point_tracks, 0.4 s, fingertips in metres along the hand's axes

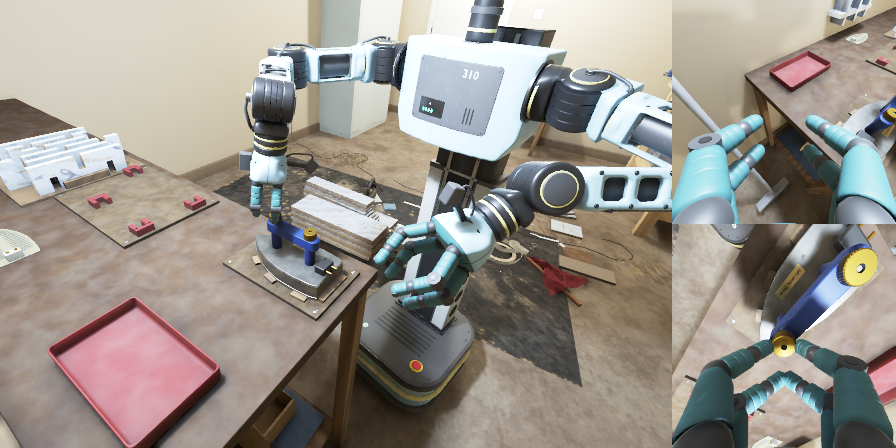R -142 -24 664, -17 82 54, 12 57 -82, 18, tips 19 -17 129, 19 17 130, -19 5 126, -19 -4 126. L 84 75 450, -82 55 13, -26 -56 79, 44, tips 19 30 131, 19 -30 131, -19 -30 131, -19 30 131. Base. Camera 491, 5 -82 -57
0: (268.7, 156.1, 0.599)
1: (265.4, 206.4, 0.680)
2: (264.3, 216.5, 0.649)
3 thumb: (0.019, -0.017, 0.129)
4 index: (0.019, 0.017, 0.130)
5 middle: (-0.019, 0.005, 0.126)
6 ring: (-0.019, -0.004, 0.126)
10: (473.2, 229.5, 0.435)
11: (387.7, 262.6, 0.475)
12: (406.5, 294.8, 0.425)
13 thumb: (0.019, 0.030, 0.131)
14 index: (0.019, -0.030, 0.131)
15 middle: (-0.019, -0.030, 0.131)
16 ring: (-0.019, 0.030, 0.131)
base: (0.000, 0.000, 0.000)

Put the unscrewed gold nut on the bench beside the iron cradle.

0: (269.7, 156.2, 0.597)
1: (264.3, 213.3, 0.657)
2: (274.1, 216.5, 0.649)
3 thumb: (0.019, 0.009, 0.117)
4 index: (0.019, -0.022, 0.105)
5 middle: (-0.019, -0.020, 0.108)
6 ring: (-0.019, 0.020, 0.108)
10: (473.6, 229.7, 0.435)
11: (388.0, 262.8, 0.475)
12: (406.9, 295.0, 0.425)
16 ring: (-0.019, 0.031, 0.131)
